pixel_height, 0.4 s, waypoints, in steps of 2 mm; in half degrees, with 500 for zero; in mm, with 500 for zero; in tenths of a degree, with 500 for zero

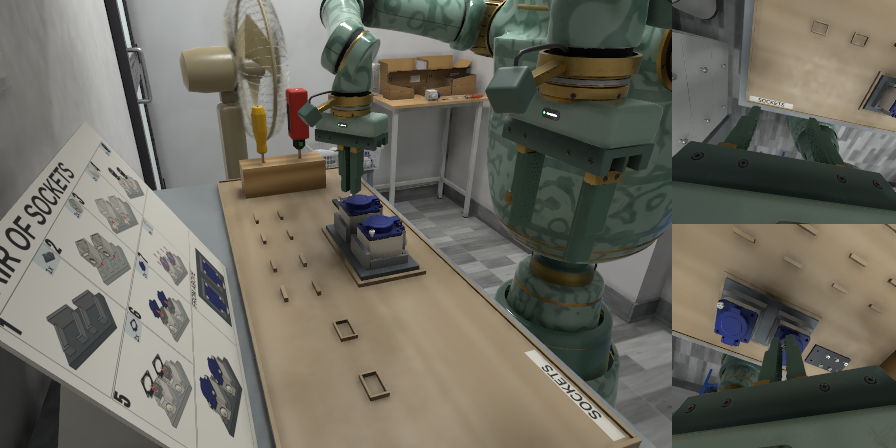R 21 270 692, 0 100 1, -83 0 56, 7. L 191 185 357, 0 100 1, -31 -1 95, 62. Base. Camera 1236, -1 44 90, 100 2 0

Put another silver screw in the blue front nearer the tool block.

R348197473499500501493 L547227525 B500500500
